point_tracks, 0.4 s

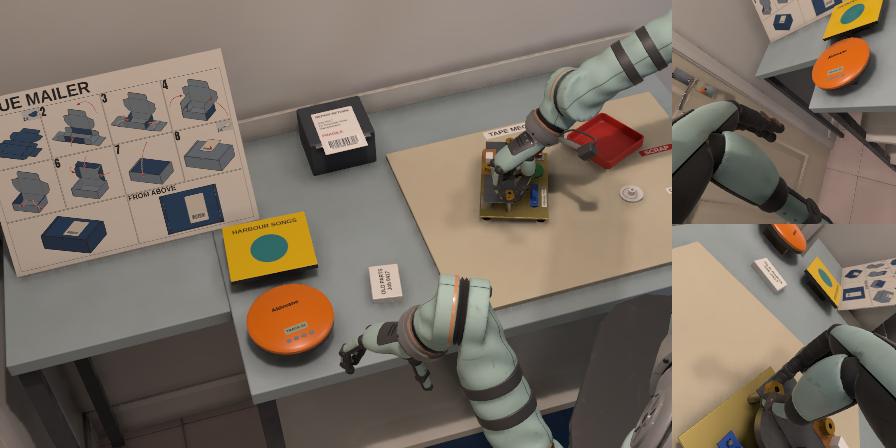R 287 -52 1636, 8 69 72, -98 17 -5, 3, tips 13 29 104, 13 52 106, 6 37 54. L 67 187 1251, 8 70 71, 91 23 -33, 81, tips 13 10 103, 18 -89 104, 3 -89 105. Base. Camera 1222, -8 -70 -71
0: (512.9, 136.4, 1.550)
1: (516.3, 190.3, 1.636)
2: (502.9, 192.6, 1.635)
3: (0.013, 0.029, 0.104)
4: (0.013, 0.052, 0.106)
5: (0.006, 0.037, 0.054)
10: (383.6, 311.2, 1.166)
11: (425.9, 383.0, 1.235)
12: (351.3, 360.6, 1.268)
13: (0.013, 0.010, 0.103)
14: (0.018, -0.089, 0.104)
15: (0.003, -0.089, 0.105)
base: (0.000, 0.000, 0.000)

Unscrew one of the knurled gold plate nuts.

0: (512.6, 135.4, 1.550)
1: (513.0, 187.3, 1.640)
2: (505.1, 193.6, 1.631)
3: (0.014, 0.037, 0.102)
4: (0.015, 0.039, 0.101)
5: (0.006, 0.038, 0.053)
10: (384.2, 311.0, 1.166)
11: (426.4, 382.8, 1.234)
12: (351.8, 360.4, 1.268)
